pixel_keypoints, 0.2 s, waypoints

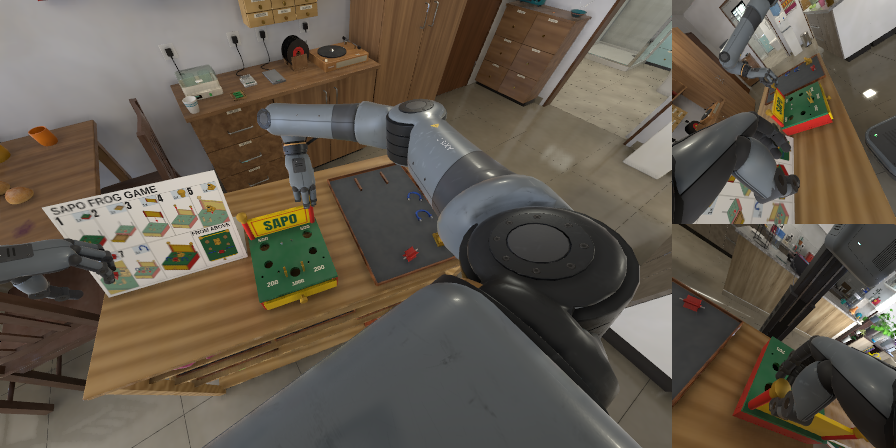R -81 -77 728, 0 58 81, 19 80 -57, 25, tips 17 23 123, 25 65 126, 6 64 125, -13 40 67. L -468 115 459, 1 60 80, -73 56 -40, 35, tips 17 -21 123, 26 -72 125, 6 -73 124, -15 -73 121. Base. Head -33 54. Camera 1597, 0 -59 -81

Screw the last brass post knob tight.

R468415500472453497472467503t500502500i500497499m500496500r500500499 L189541500t500500500i500500500m500500500r500500500 B500500500 E500500
